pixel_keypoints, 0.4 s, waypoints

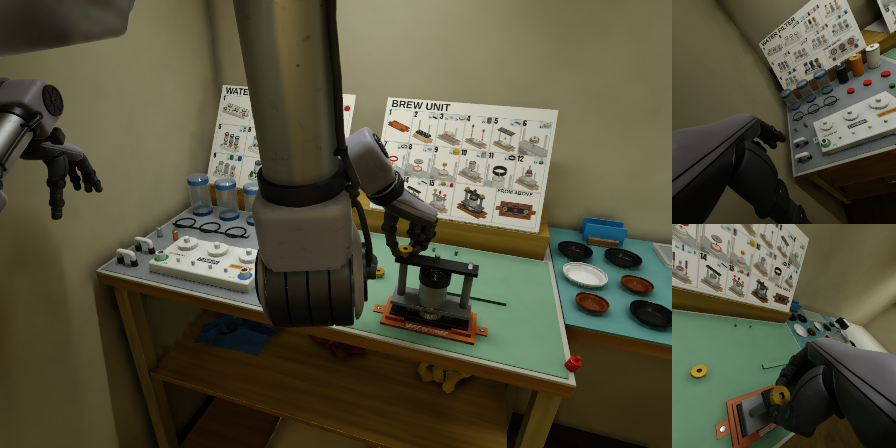R 130 45 801, -1 88 47, 93 -17 34, 21, tips 14 28 123, 22 64 125, 5 64 124, -12 43 56, -28 40 51. L -482 -47 794, -1 88 47, -3 47 -88, 96, tips 15 12 123, 26 -105 124, 5 -106 125, -16 -106 122, -40 -102 103. Base. Camera 569, 1 -88 -47

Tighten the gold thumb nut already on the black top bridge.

R573445501560532511574533491t502511497i500494499m500495498r500500500l500499501 L222367500222482500257443500 B500500500
